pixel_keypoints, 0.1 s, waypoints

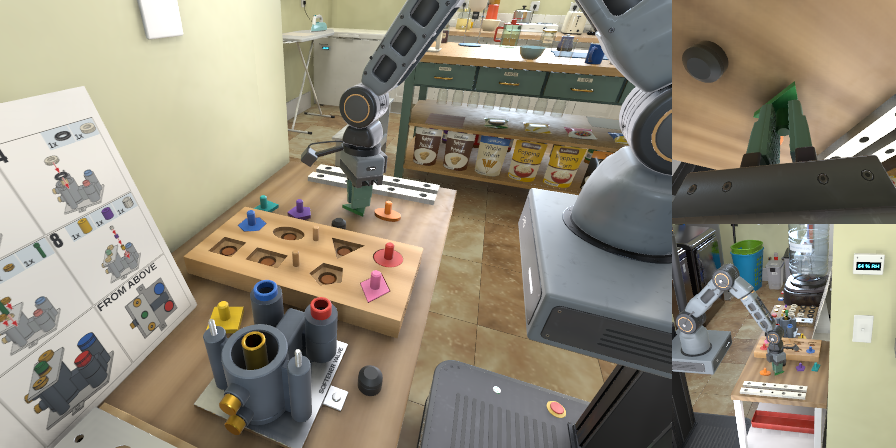R 46 -51 724, -2 84 54, -31 -52 79, 13. Base. Camera 380, 2 -84 -54

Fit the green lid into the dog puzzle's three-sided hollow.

R522354412520451426518444415 B500500500
